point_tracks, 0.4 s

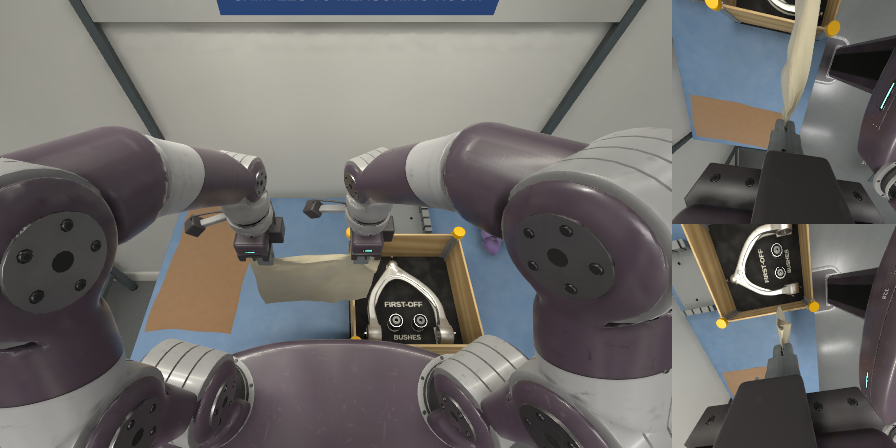R 48 62 609, -1 56 83, 1 83 -56, 2. L -135 64 608, -1 56 83, 0 83 -56, 3. Base. Head 0 56. Camera 955, 0 -56 -83
0: (365.4, 219.7, 0.510)
1: (359.8, 250.2, 0.616)
2: (360.4, 260.4, 0.603)
10: (251.9, 220.8, 0.509)
11: (264.1, 261.6, 0.601)
12: (265.6, 251.1, 0.614)
base: (0.000, 0.000, 0.000)
head: (0.000, 0.977)

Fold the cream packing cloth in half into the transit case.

0: (398.5, 223.1, 0.505)
1: (387.5, 253.9, 0.610)
2: (388.6, 263.2, 0.598)
10: (284.9, 224.2, 0.504)
11: (292.1, 264.6, 0.597)
12: (293.0, 254.3, 0.610)
